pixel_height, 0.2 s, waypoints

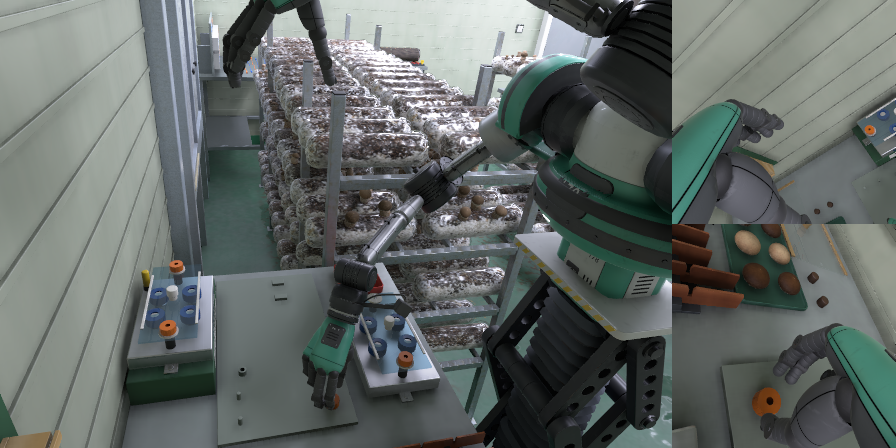R 36 676 579, 0 100 -2, -43 -1 -91, 37, tips 15 21 124, 24 73 125, 6 73 125, -10 40 66, -21 39 59. L -58 114 578, 0 100 0, 98 0 22, 96, tips 15 12 123, 21 -106 124, 4 -106 125, -13 -107 122, -28 -104 102. Base. Camera 720, 3 48 87, 100 -6 0

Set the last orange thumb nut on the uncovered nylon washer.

R331397025500500500500t500500500i500500500m500500501r500500500l501501500 L283074606500500500500 B501500500
